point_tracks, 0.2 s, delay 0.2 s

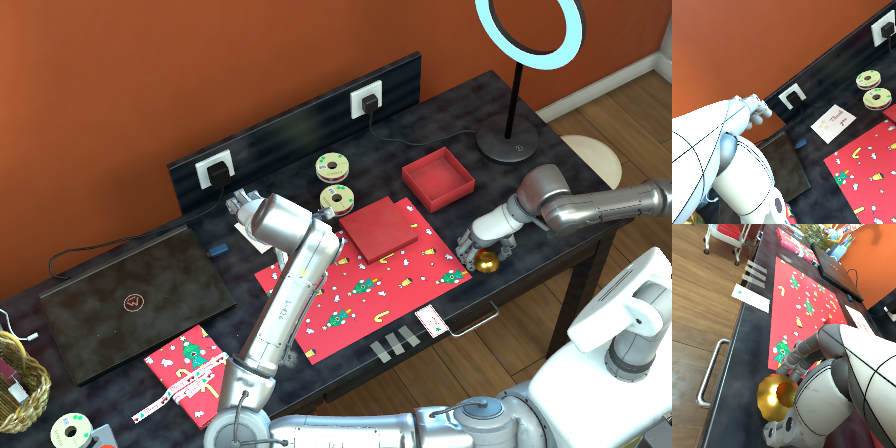R 327 78 1928, 4 59 81, -98 17 -7, 53, tips 13 16 134, 25 85 136, 6 85 135, -11 80 131. L -120 37 1625, 4 59 81, 51 68 -53, 104, tips 6 38 116, 25 -143 111, 7 -143 112, -12 -143 108. Camera 1639, -4 -59 -81
0: (490.9, 226.6, 1.831)
1: (501.8, 256.0, 1.931)
2: (469.2, 261.9, 1.925)
3: (0.013, 0.016, 0.134)
4: (0.025, 0.085, 0.136)
5: (0.006, 0.085, 0.135)
6: (-0.011, 0.080, 0.131)
10: (261.9, 203.6, 1.528)
11: (285.3, 267.4, 1.592)
12: (253.6, 220.3, 1.657)
13: (0.006, 0.038, 0.116)
14: (0.025, -0.143, 0.111)
15: (0.007, -0.143, 0.112)
16: (-0.012, -0.143, 0.108)

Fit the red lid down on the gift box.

0: (492.0, 218.5, 1.809)
1: (499.6, 249.3, 1.908)
2: (473.3, 253.9, 1.904)
3: (0.014, 0.029, 0.132)
4: (0.025, 0.077, 0.135)
5: (0.006, 0.080, 0.134)
10: (272.3, 201.8, 1.551)
11: (294.9, 264.8, 1.615)
12: (263.3, 218.4, 1.680)
13: (0.006, 0.037, 0.116)
14: (0.025, -0.141, 0.113)
15: (0.007, -0.142, 0.113)
16: (-0.012, -0.141, 0.110)
